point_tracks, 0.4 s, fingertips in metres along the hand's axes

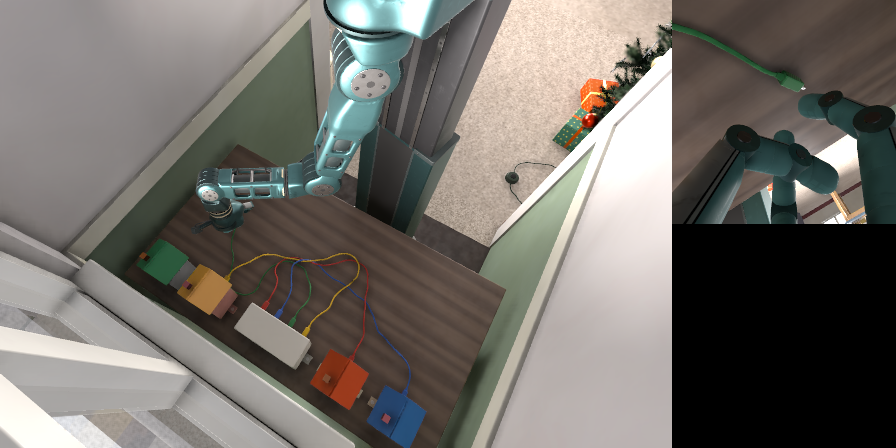R -293 -31 1143, 3 -3 100, 4 -100 -4, 32, tips 0 29 106, 19 11 152, -19 11 152. Base. Camera 1083, -1 -41 -91
0: (224.6, 213.1, 1.023)
1: (237.2, 221.4, 1.144)
2: (237.7, 204.2, 1.142)
3 thumb: (0.000, 0.029, 0.106)
4 index: (0.019, 0.011, 0.152)
5 middle: (-0.019, 0.011, 0.152)
base: (0.000, 0.000, 0.000)

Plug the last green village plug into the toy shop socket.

0: (219.8, 208.7, 1.036)
1: (233.5, 218.3, 1.156)
2: (235.4, 201.4, 1.156)
3 thumb: (0.000, 0.029, 0.107)
5 middle: (-0.020, 0.011, 0.153)
